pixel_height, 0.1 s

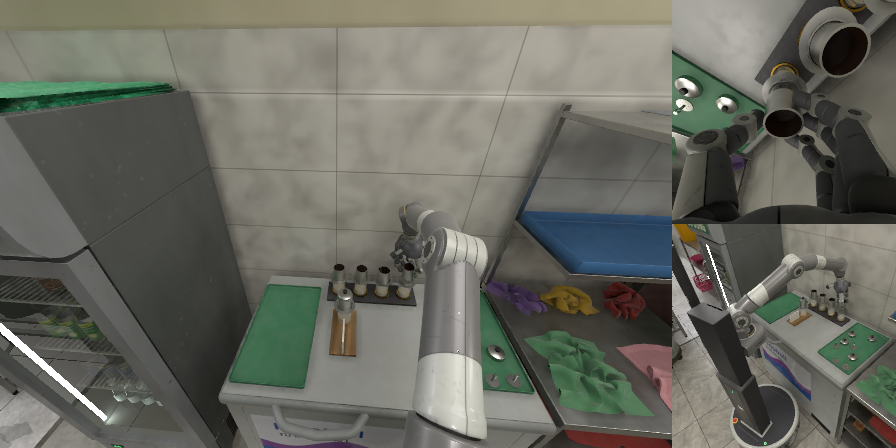R 307 720 792, 13 99 11, -51 -3 86, 47, tips 0 -37 176, 30 19 178, 0 33 178, -30 11 178. Base. Camera 902, 0 54 84, 100 0 0

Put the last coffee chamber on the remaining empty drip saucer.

R408267180500500499485t500509498i500495498m500495499r500497499 B500500500
